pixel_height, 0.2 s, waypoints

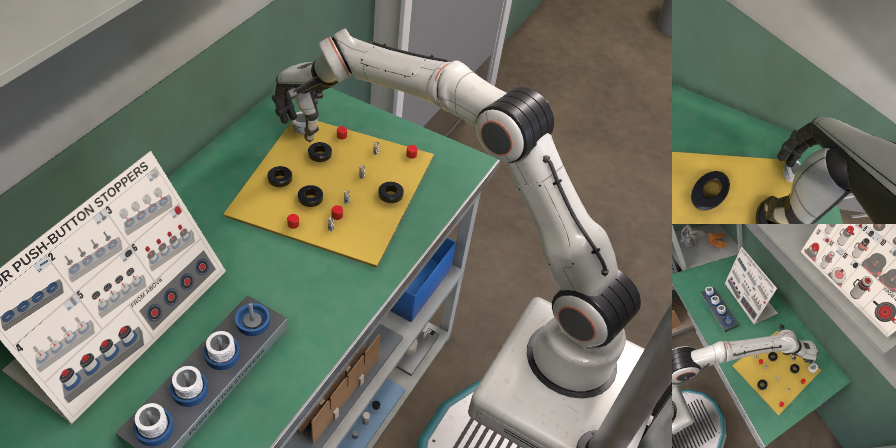R -84 1099 1315, -1 100 0, -59 -1 81, 63, tips 21 24 177, 33 108 178, 9 109 178, -14 57 94, -31 55 84. Base. Camera 1201, 0 74 67, 100 0 0

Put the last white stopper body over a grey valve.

R299111096502502500499t500500500i500500500m500500500r500500500l500500500 B500500500
